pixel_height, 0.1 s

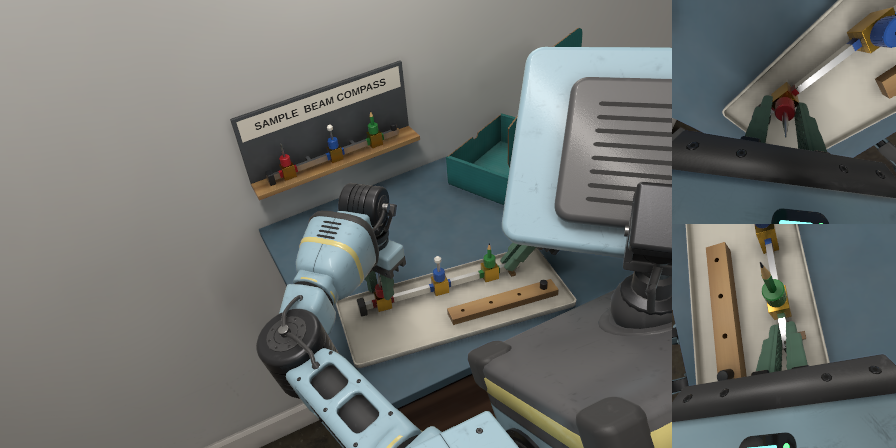R 200 868 897, -63 77 -13, -21 -1 98, 7. L -58 845 844, 1 100 0, 75 -1 -66, 29. Base. Camera 898, -11 62 78, 99 17 0

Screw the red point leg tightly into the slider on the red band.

R509261030500500500493 L380288053499447499500 B500500500
